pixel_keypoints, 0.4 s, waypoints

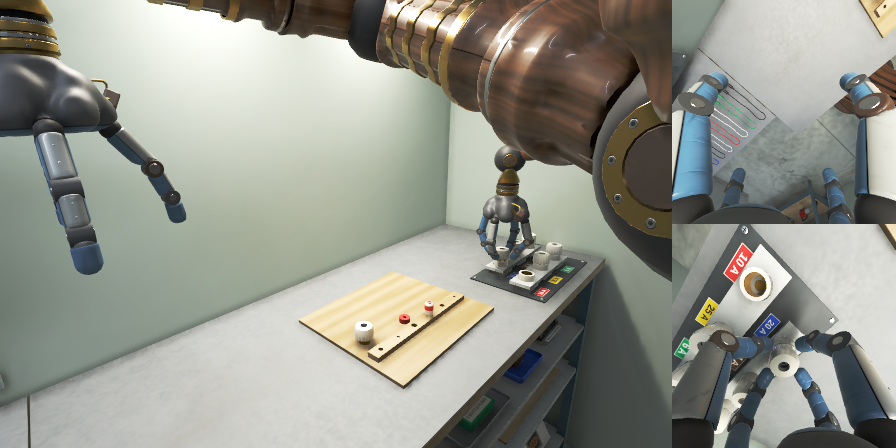R 511 84 1079, 6 95 29, -62 -20 76, 53, tips 0 -36 179, 36 -1 179, 0 36 179, -36 0 179. L -296 8 397, 5 95 29, 76 -23 61, 195, tips 0 110 179, 110 0 179, 0 -110 179, -110 0 179. Base. Camera 501, -5 -95 -30

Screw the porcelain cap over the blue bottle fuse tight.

R667483500677539520649540480t500500500i500500500m500500500r500500500 L209345499338480500121551500 B500500500
